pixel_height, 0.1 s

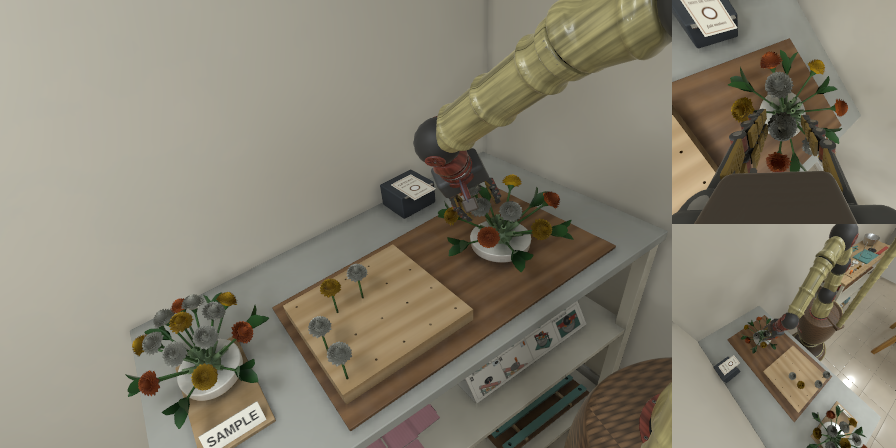R 205 582 782, 36 83 42, 92 -38 -5, 55. Base. Camera 761, -12 59 80, 98 20 0

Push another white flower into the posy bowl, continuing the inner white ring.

R476200195500500500500 B500500500
